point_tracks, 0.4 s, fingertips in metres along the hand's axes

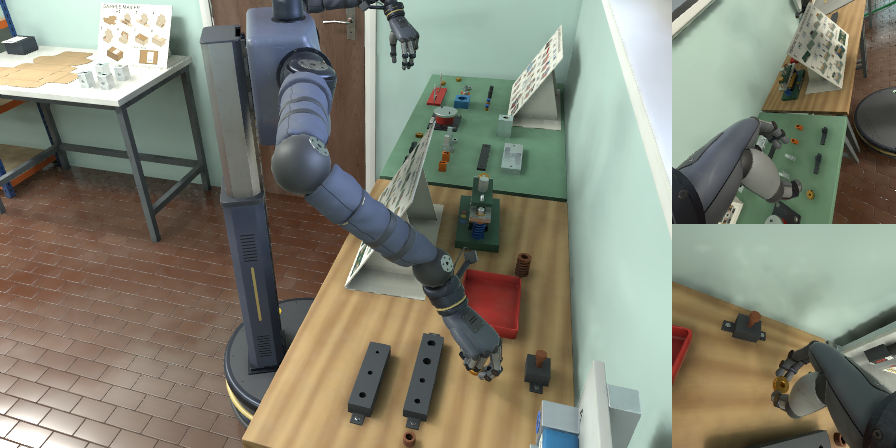R 268 270 1047, 4 83 56, 72 37 -59, 21, tips 15 29 124, 24 64 125, 6 65 125, -10 43 56, -22 42 51. L 209 -526 1783, 4 83 56, -45 -49 75, 57, tips 15 -11 124, 24 -82 125, 6 -83 126, -10 -40 66, -21 -40 59. Base. Camera 1672, -4 -83 -56
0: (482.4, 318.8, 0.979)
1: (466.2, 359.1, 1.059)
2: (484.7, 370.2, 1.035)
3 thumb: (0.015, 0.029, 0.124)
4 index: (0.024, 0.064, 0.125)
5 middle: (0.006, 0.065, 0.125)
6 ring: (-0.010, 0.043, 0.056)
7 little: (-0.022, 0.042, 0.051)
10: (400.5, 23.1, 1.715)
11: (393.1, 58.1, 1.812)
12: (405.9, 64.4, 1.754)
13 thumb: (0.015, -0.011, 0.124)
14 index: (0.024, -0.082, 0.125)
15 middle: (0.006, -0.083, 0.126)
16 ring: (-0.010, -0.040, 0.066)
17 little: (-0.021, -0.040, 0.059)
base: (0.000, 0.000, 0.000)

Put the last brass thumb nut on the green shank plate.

0: (484.1, 295.2, 0.984)
1: (470.9, 339.4, 1.058)
2: (483.4, 345.2, 1.045)
3 thumb: (0.015, 0.042, 0.121)
4 index: (0.023, 0.060, 0.124)
5 middle: (0.006, 0.059, 0.122)
10: (400.4, 23.1, 1.716)
11: (393.1, 58.1, 1.812)
12: (405.8, 64.4, 1.755)
16 ring: (-0.010, -0.040, 0.065)
